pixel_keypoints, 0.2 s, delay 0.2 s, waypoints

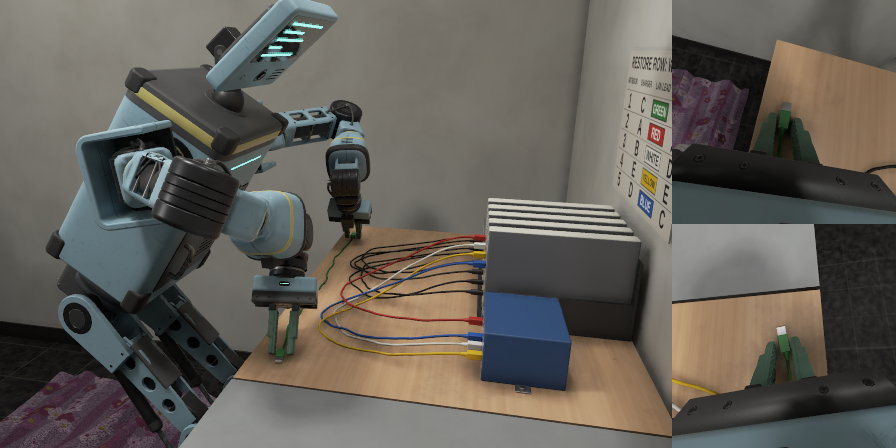R -93 212 1063, -5 94 -32, -100 -3 6, 21. L 48 26 1729, 11 63 77, 98 7 -20, 22. Base. Camera 509, 1 -96 -27

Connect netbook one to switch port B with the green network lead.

R450582500451683501439683500 L512471501519513501513513499 B501500500
